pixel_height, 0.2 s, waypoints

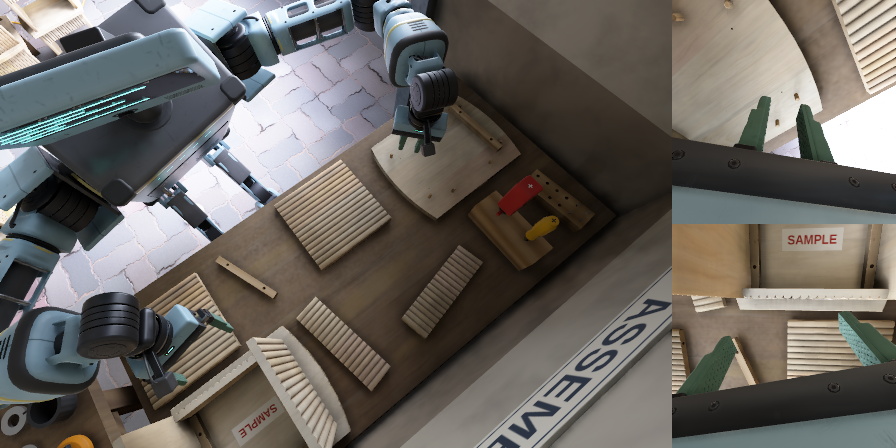R -290 663 -15, 24 95 -19, -65 1 -76, 110. L 139 740 466, -7 100 5, -98 -8 19, 29. Base. Camera 880, -6 94 33, 100 6 0

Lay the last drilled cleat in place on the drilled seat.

R202352217 L395153148501518501500 B500500500
